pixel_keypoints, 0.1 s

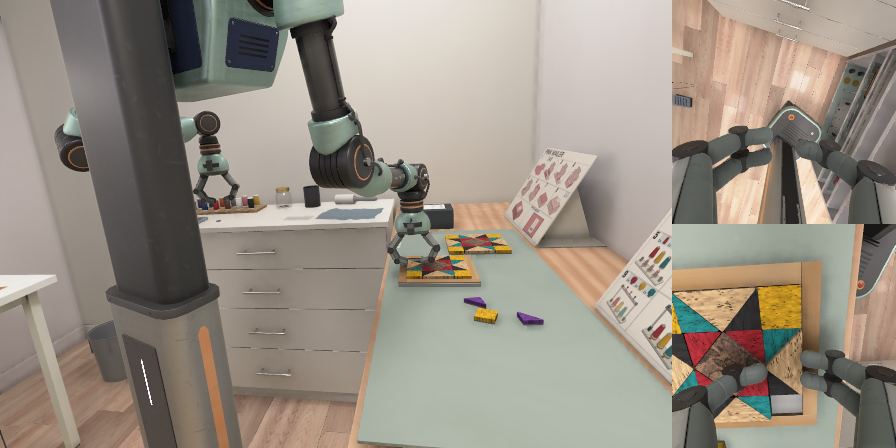R 209 108 1016, 9 97 23, -98 4 21, 31, tips 0 -25 130, 12 23 131, -12 23 131. L -354 -63 1150, 9 97 24, 100 -9 0, 22, tips 0 20 130, 12 -19 131, -12 -19 130. Base. Camera 390, -8 -97 -24

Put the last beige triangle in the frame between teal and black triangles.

R575494500587559499565559501t500497500i500502500m500502500 L377409500391467500376469500i500500500m500500500 B500500500
